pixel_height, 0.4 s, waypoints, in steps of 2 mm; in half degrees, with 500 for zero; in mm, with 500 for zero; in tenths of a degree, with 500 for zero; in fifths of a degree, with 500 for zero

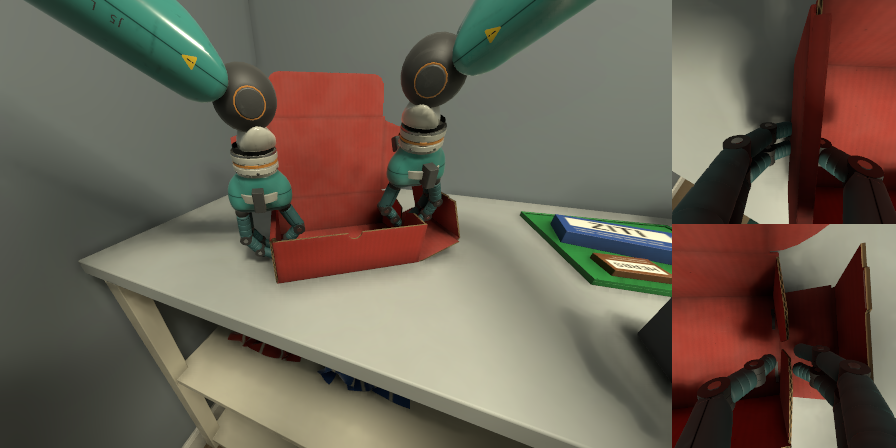R 133 189 382, 9 95 31, 97 -16 21, 18, tips 0 -17 146, 12 19 147, -12 17 147. L -117 225 334, -4 99 14, 98 1 22, 3, tips 0 23 143, 12 3 144, -12 3 143. Base. Head 0 28. Camera 1067, 0 47 88, 100 0 0

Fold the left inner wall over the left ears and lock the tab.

R402215438498500500501t500500500i500500500m500500500 L269254414498500502497t500472487i500521487m500518489 B500500500
